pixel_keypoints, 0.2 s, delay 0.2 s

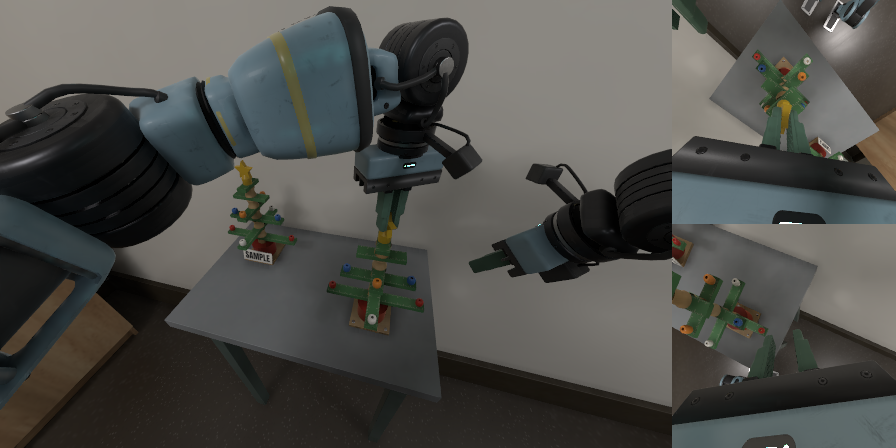R 252 64 377, -20 40 90, 92 -24 31, 26. L 84 -4 364, -1 78 62, -95 18 -24, 10. Base. Head 0 38. Camera 1298, 0 -79 -62

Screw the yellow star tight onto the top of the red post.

R727519502 L566383501544495503558492494 B500500500
